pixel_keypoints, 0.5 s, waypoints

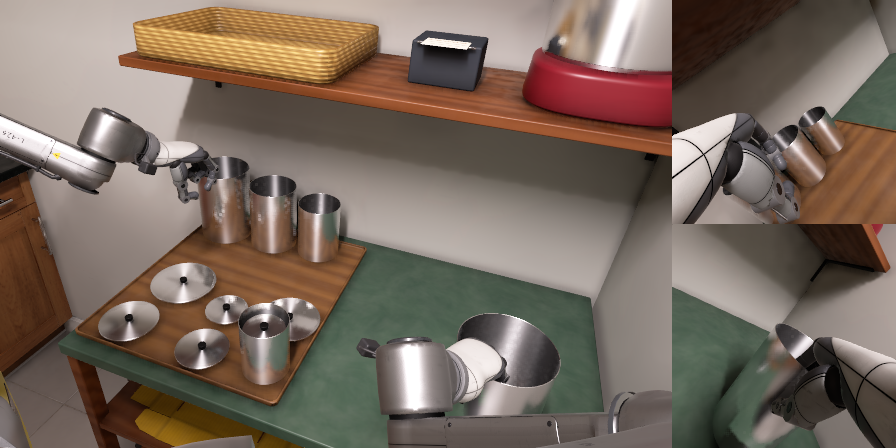R 190 249 705, 17 73 66, 76 -53 38, 0, tips 18 45 134, 26 60 135, 7 58 135, -12 63 131. L -282 -65 1007, 13 72 69, -65 58 -49, 6, tips 17 -34 123, 18 -67 123, 7 -47 80, -11 -44 71. Base. Camera 733, 5 -85 -52

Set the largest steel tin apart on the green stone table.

R614646495610724497619709498t503531484i497485494m499489495r501495498 L346382500362456502370448498t500500500i500500500m500500500r500500500 B500500500
